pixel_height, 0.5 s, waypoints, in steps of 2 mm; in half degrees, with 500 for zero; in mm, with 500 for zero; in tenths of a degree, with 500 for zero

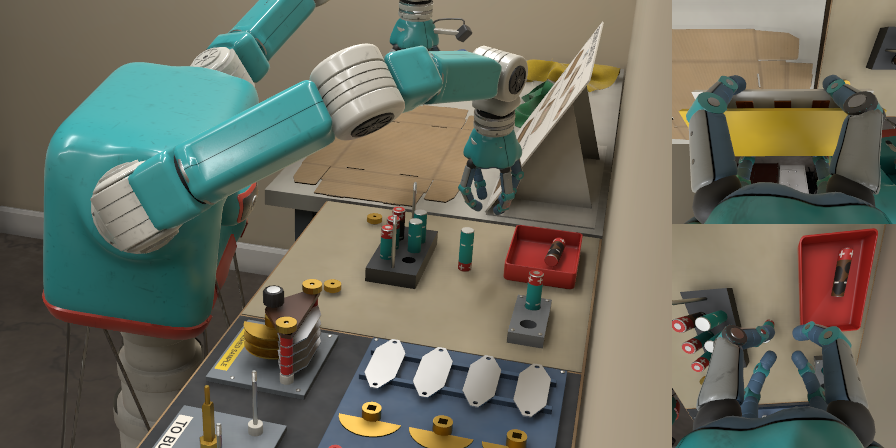R 248 613 1381, 7 99 15, 40 11 -91, 32, tips 0 -23 123, 22 0 123, 0 22 123, -22 0 123. L 145 533 1696, 0 100 0, 47 0 -88, 101, tips 0 59 124, 59 0 124, 0 -55 124, -55 0 124. Base. Camera 1536, 1 43 90, 100 -1 0

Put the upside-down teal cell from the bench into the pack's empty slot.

R473201460483500507502t500499500i501500500m500501500r499500500 L411086501500500500485t499491501i488498501m496515500r515498500 B500500500
